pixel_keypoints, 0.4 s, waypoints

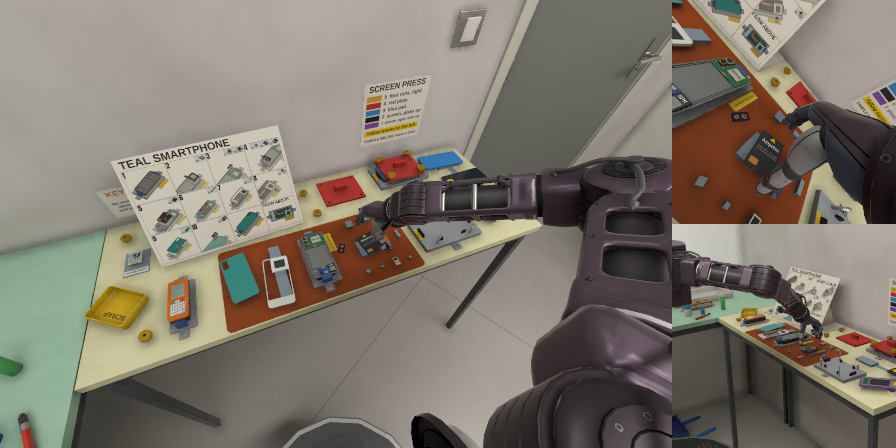R 85 23 685, 0 66 75, -51 -64 57, 81, tips 13 -9 104, 20 85 105, 5 87 105, -9 34 55, -18 33 50. Base. Head -20 49. Camera 579, 0 -66 -75

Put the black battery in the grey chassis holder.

R538473539543541541523506528t499507501i500495500m500494500r500500500l500500499 B500500500
